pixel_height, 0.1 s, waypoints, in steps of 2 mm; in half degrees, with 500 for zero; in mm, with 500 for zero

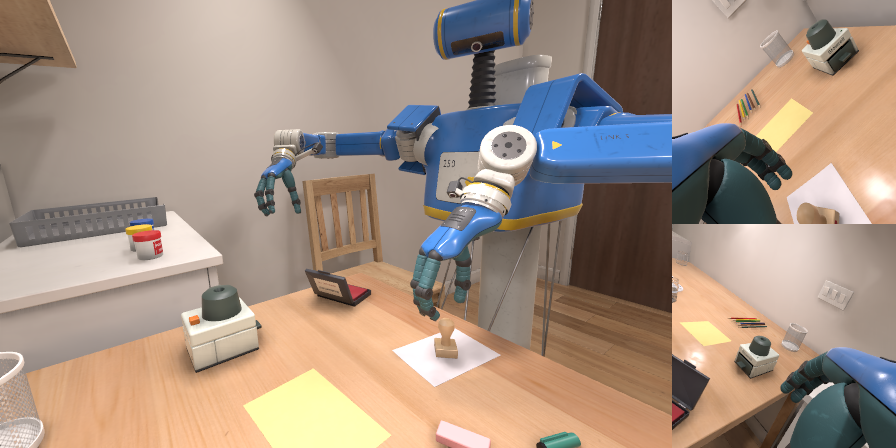R -131 134 779, 20 93 -32, -54 -17 -83, 84, tips 15 -3 125, 21 96 125, 4 96 125. L 144 219 433, 0 100 0, 84 0 55, 52, tips 15 -13 124, 21 -80 125, 4 -80 125. Camera 1052, -1 22 97, 100 5 0

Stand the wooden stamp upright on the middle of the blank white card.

R283208459498500501501t500500500i500501500m500501500 L457239459500499500499t500501500i500500500m500499500
